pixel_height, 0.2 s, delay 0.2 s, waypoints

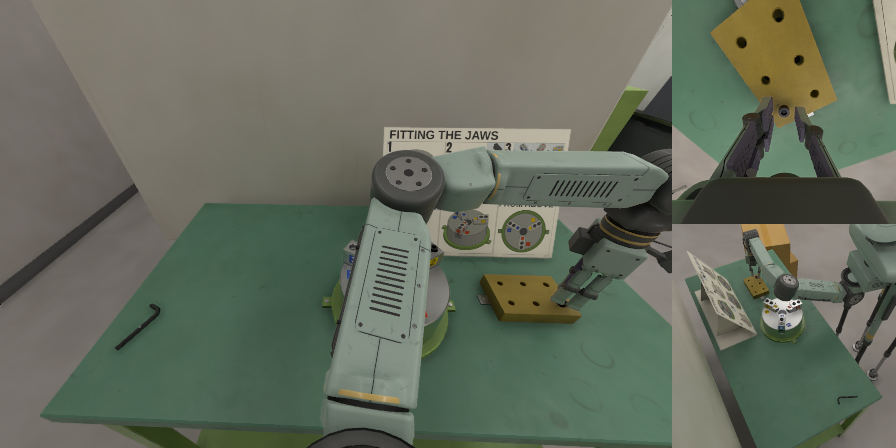R 457 416 306, 0 100 0, 53 0 85, 28. Base. Camera 485, 0 63 78, 100 0 0

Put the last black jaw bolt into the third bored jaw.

R563295055499501500482 B500500500
